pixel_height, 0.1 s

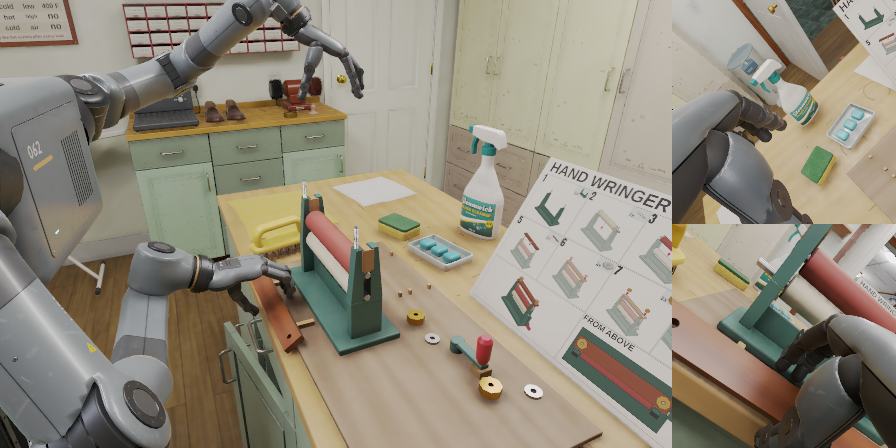R -140 479 709, 43 88 19, 81 -47 35, 56, tips 17 10 124, 27 82 125, 6 83 124, -16 83 121. L -15 136 942, 0 100 0, -98 0 -18, 96, tips 17 13 122, 29 -106 123, 6 -107 125, -18 -107 121. Base. Camera 503, -1 42 91, 100 2 0

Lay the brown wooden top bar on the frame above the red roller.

R268296024500500499498t500503500i500498500m500498500r500497500 L329092367 B500500500
